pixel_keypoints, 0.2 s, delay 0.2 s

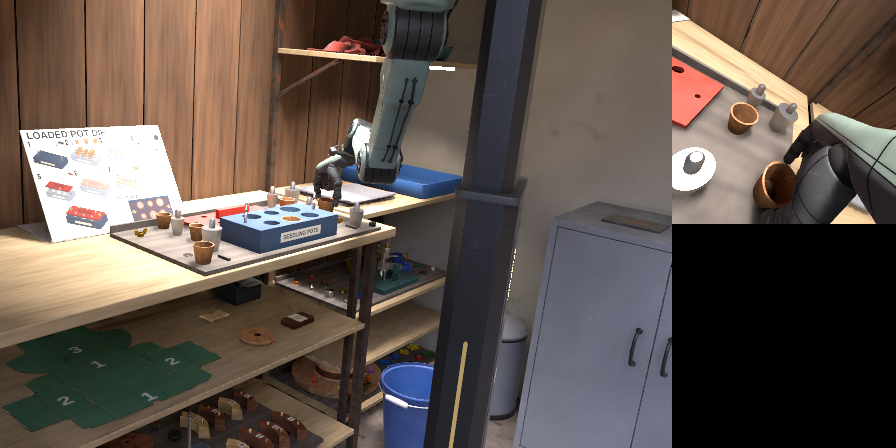R -30 -82 2111, -8 97 25, -60 -25 76, 45, tips 19 12 148, 19 100 150, 8 53 90, -14 49 80. Base. Camera 528, 8 -96 -25

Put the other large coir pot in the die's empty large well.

R493406500495463502485457497t500509500i500491500m500500500r500500500 B500500500
